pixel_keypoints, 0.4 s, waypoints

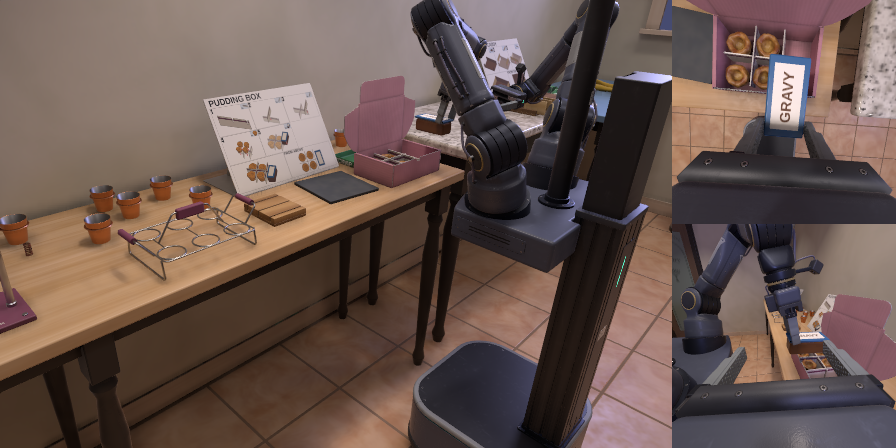R 485 -393 1646, -83 28 -48, -55 -47 69, 110. L 343 -332 1602, -20 79 58, 71 -29 64, 57. Base. Camera 598, 3 -90 -44

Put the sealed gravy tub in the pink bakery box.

R674307500665326500634307500 L621286500614338498602342502 B495469500
